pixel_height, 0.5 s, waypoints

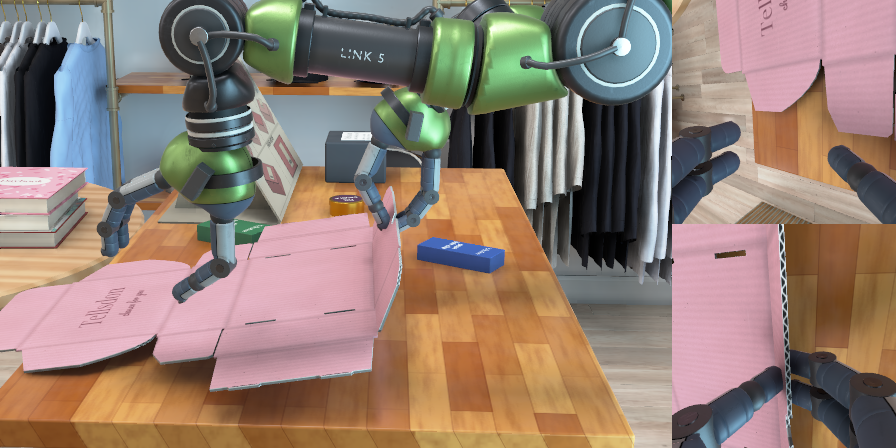R 65 311 1141, -18 98 -1, 98 18 2, 0, tips 0 -7 144, 12 7 146, -12 6 146. L -176 296 925, -54 82 20, 80 57 -16, 61, tips 0 40 145, 12 -38 146, -12 -38 147. Base. Camera 422, 0 27 96, 100 0 0

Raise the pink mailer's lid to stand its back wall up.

R381166176500510500500t500521488i500481490m500484492 L090273119512576534499t500501500i500500500m500500500 B500500500
